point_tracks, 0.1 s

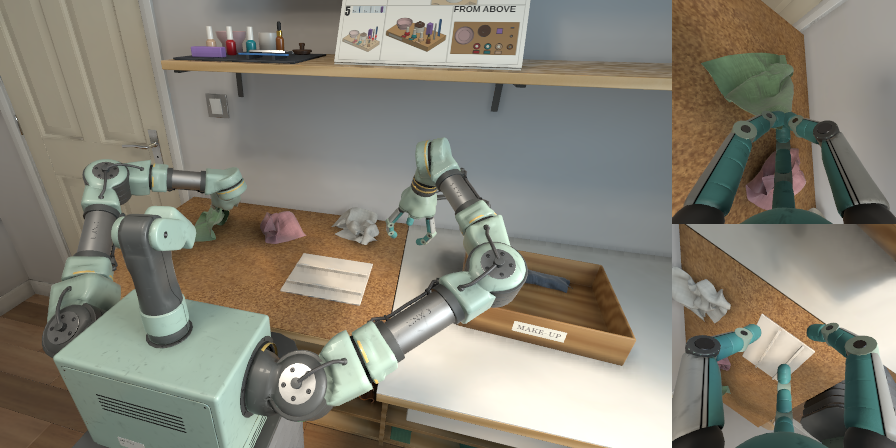R 187 20 962, -9 67 73, -27 69 -67, 59, tips 0 -38 146, 33 19 146, -33 19 146. L -372 -74 1218, -36 15 92, -24 -97 7, 0, tips 0 6 147, 6 -2 148, -8 -6 149. Base. Camera 666, 1 -88 -47
0: (419.1, 197.0, 0.874)
1: (409.1, 220.0, 0.989)
2: (404.8, 241.6, 0.935)
3: (0.000, -0.038, 0.146)
4: (0.033, 0.019, 0.146)
5: (-0.033, 0.019, 0.146)
10: (224.6, 192.2, 1.108)
11: (221.1, 197.6, 1.219)
12: (222.4, 203.5, 1.218)
13: (0.000, 0.006, 0.147)
14: (0.006, -0.002, 0.148)
15: (-0.008, -0.006, 0.149)
base: (0.000, 0.000, 0.000)

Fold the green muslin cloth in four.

0: (419.0, 197.0, 0.874)
1: (409.1, 220.1, 0.989)
2: (404.8, 241.5, 0.936)
3: (0.000, -0.037, 0.146)
5: (-0.032, 0.019, 0.146)
10: (227.6, 195.1, 1.093)
11: (223.5, 199.0, 1.205)
12: (226.0, 209.7, 1.202)
13: (0.000, -0.012, 0.137)
14: (-0.015, 0.009, 0.133)
15: (0.016, 0.010, 0.132)
